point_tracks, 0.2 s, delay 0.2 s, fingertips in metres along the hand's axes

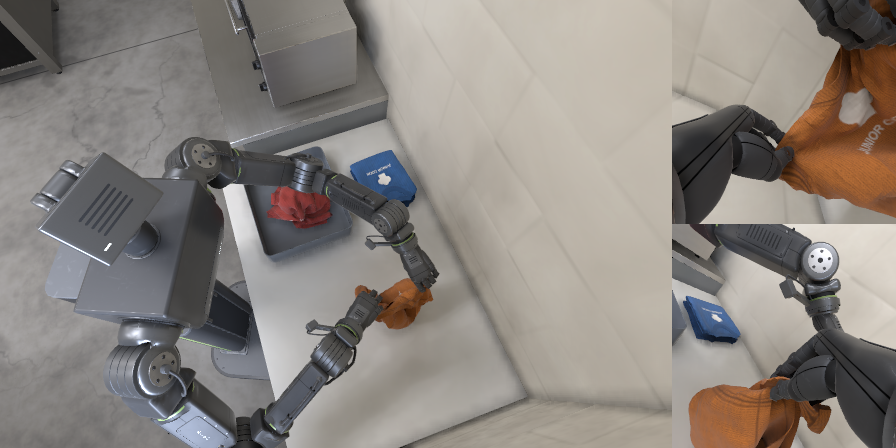R 78 194 943, 28 5 96, 50 -86 -10, 2, tips 10 32 106, 18 46 106, 5 48 106, -10 47 102, -23 40 92. L 220 149 957, 41 50 76, -29 -71 63, 0, tips 18 -47 98, 18 -57 106, 3 -40 102, -11 -44 102, -23 -46 92. Base. Camera 1208, -5 -40 -92
0: (355.1, 307.4, 0.828)
1: (363.7, 303.2, 0.944)
2: (368.1, 296.0, 0.942)
3 thumb: (0.010, 0.032, 0.106)
4 index: (0.018, 0.046, 0.106)
5 middle: (0.005, 0.048, 0.106)
6 ring: (-0.010, 0.047, 0.102)
7 little: (-0.023, 0.040, 0.092)
10: (408.1, 261.0, 0.866)
11: (418.7, 277.7, 0.963)
12: (422.1, 284.0, 0.951)
13 thumb: (0.018, -0.047, 0.098)
14 index: (0.018, -0.057, 0.106)
15 middle: (0.003, -0.040, 0.102)
16 ring: (-0.011, -0.044, 0.102)
17 little: (-0.023, -0.046, 0.092)
base: (0.000, 0.000, 0.000)

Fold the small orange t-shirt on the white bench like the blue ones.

0: (353.6, 292.8, 0.894)
1: (358.1, 296.1, 1.009)
2: (361.8, 289.7, 1.010)
3 thumb: (0.022, 0.085, 0.067)
4 index: (0.014, 0.013, 0.088)
5 middle: (0.004, 0.032, 0.097)
6 ring: (-0.010, 0.042, 0.099)
7 little: (-0.023, 0.040, 0.091)
10: (401.8, 255.0, 0.931)
11: (409.8, 272.1, 1.029)
12: (413.3, 277.8, 1.017)
13 thumb: (0.020, -0.074, 0.074)
14 index: (0.016, -0.024, 0.091)
15 middle: (0.004, -0.035, 0.099)
